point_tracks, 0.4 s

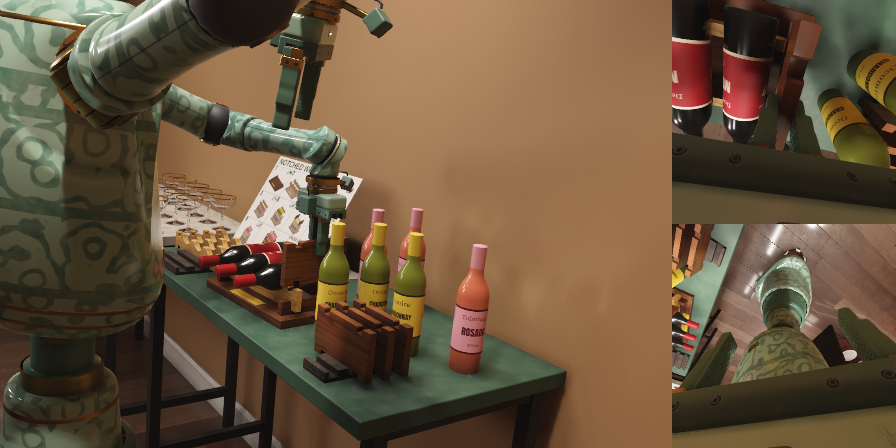R -54 -139 871, -22 93 28, -16 25 -95, 110. L -39 51 1429, -8 97 21, 63 21 -75, 14. Base. Camera 495, 9 -98 -20
0: (312.5, 17.2, 0.838)
1: (303.3, 108.8, 0.933)
2: (280.3, 118.6, 0.809)
10: (321.0, 191.0, 1.405)
11: (321.4, 249.6, 1.417)
12: (311.7, 245.8, 1.442)
base: (0.000, 0.000, 0.000)

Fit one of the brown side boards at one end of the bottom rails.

0: (312.4, 17.2, 0.837)
1: (303.3, 108.8, 0.933)
2: (280.3, 118.6, 0.809)
10: (320.7, 195.9, 1.407)
11: (319.2, 253.6, 1.425)
12: (313.4, 251.2, 1.440)
